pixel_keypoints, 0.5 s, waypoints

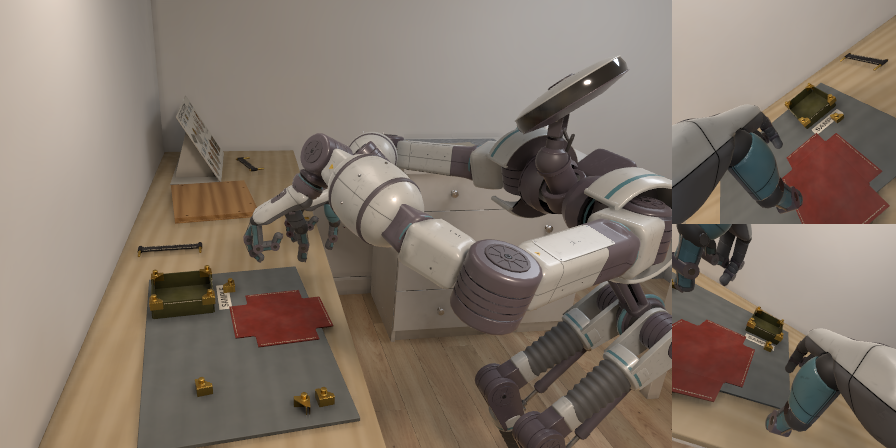R -68 41 1491, -18 92 35, -98 -14 -13, 49, tips 22 7 153, 23 98 146, 8 55 93. L -127 70 1264, 4 92 39, 99 -7 8, 49, tips 22 -6 153, 23 -98 146, 8 -54 93. Base. Camera 744, 3 -92 -39

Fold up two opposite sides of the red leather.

R487492467486559467470555469t503520480i504482489m500500500 L412512513429585510411587516t502480480i503519489m500500500 B500500500
